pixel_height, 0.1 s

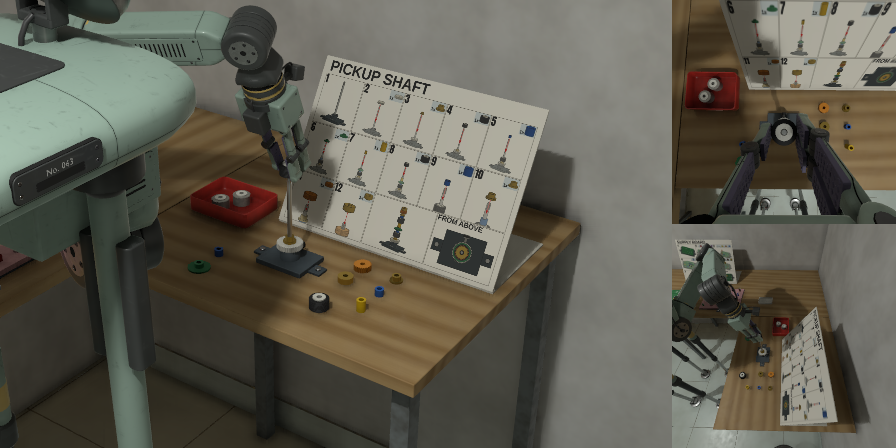R -66 767 1592, 20 93 30, 83 0 -55, 30. Base. Camera 953, 1 48 88, 100 -1 0

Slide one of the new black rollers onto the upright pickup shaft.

R287185142500500500470
